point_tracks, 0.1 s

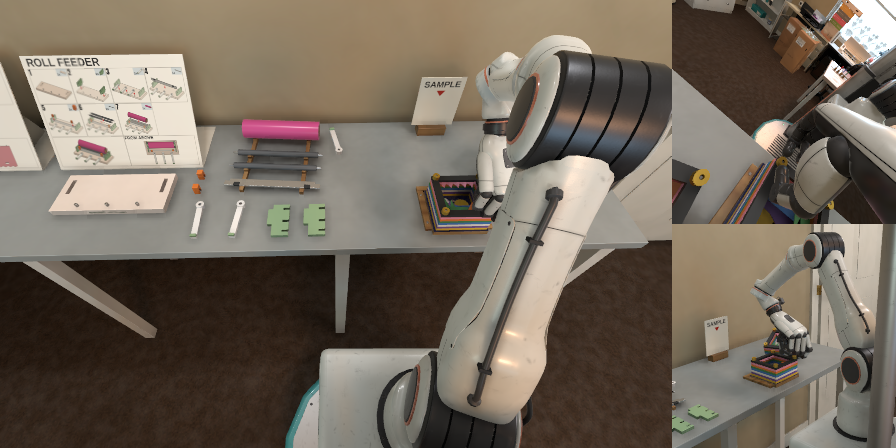R 370 -30 776, -1 57 82, 17 81 -56, 6, tips 24 47 154, 25 86 156, 9 63 99, -14 58 89, -31 56 81. Base. Head 0 54. Camera 1473, 0 -58 -81
0: (512.2, 176.2, 0.678)
1: (486.8, 206.4, 0.784)
2: (491.6, 215.1, 0.769)
3: (0.024, 0.047, 0.154)
4: (0.025, 0.086, 0.156)
5: (0.009, 0.063, 0.099)
6: (-0.014, 0.058, 0.089)
7: (-0.031, 0.056, 0.081)
base: (0.000, 0.000, 0.000)
head: (-0.001, 0.949)

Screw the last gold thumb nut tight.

0: (512.8, 176.3, 0.676)
1: (485.5, 207.7, 0.780)
2: (494.6, 214.5, 0.768)
5: (0.008, 0.063, 0.102)
6: (-0.014, 0.058, 0.092)
7: (-0.030, 0.055, 0.083)
